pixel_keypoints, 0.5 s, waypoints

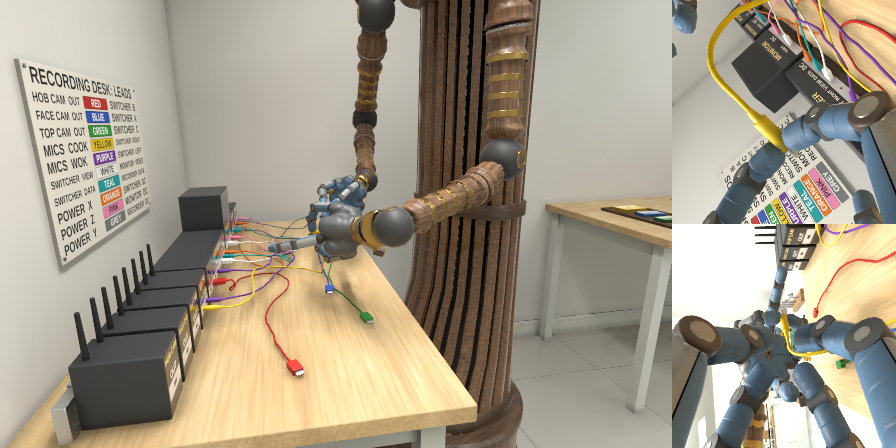R -16 -42 1161, -43 39 -82, 71 70 -4, 29, tips 0 -24 179, 25 0 179, 0 25 179, -25 0 179. L -62 24 1015, -63 7 78, 26 96 13, 5, tips 0 12 162, 129 0 171, 0 -13 162, -115 0 177. Base. Camera 436, -3 -97 -25

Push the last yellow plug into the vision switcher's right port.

R511464465486474463500496462t500500500i500500500m500501500r500500500 L502527514476513516476504513t500494495i500500500m501508495r500500500 B500500500
